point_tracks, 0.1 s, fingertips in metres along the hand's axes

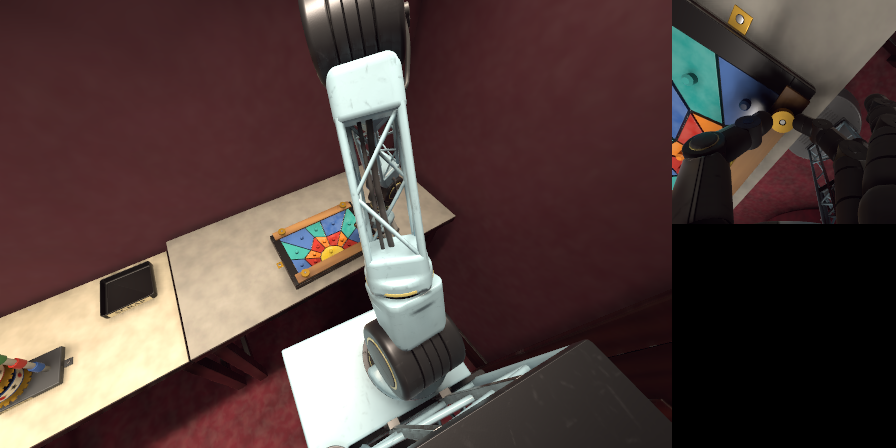R 136 51 964, -2 61 79, 88 39 -28, 21, tips 0 -25 175, 30 98 175, 0 20 177, -30 98 175. Base. Head -24 52. Camera 1705, 0 -62 -79
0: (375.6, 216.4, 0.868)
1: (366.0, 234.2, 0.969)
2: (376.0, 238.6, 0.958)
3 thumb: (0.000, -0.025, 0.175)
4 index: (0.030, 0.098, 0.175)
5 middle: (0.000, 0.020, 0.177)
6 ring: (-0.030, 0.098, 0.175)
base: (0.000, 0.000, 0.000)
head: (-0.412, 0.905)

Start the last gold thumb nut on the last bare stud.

0: (374.7, 216.8, 0.869)
1: (368.1, 234.2, 0.971)
2: (372.7, 238.9, 0.958)
3 thumb: (0.000, -0.006, 0.169)
5 middle: (0.000, -0.008, 0.165)
6 ring: (-0.030, 0.098, 0.176)
